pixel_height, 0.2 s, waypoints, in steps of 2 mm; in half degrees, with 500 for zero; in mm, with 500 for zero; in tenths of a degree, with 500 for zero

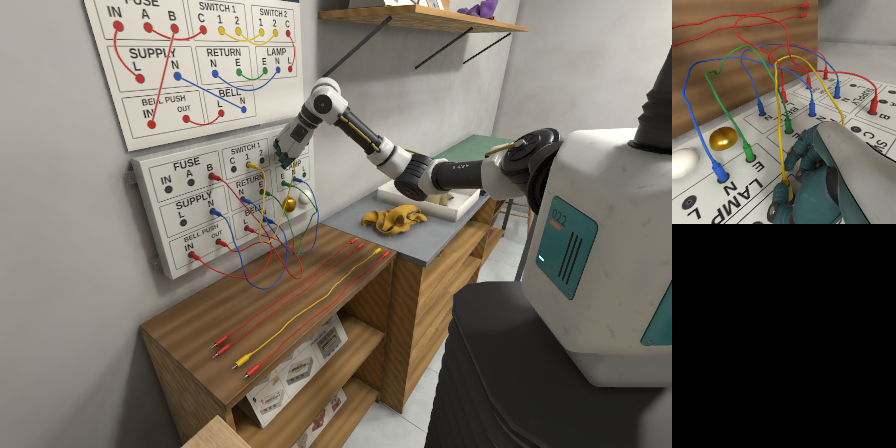R -139 286 952, -39 62 68, -47 50 -72, 6, tips 18 32 107, 18 62 108, 6 43 73, -10 41 63, -22 39 58. Base. Camera 1404, 0 47 88, 100 0 0

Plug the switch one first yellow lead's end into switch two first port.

R288158559500500500501t500500500i500500500m500500501r500500502l500500501 B500500500
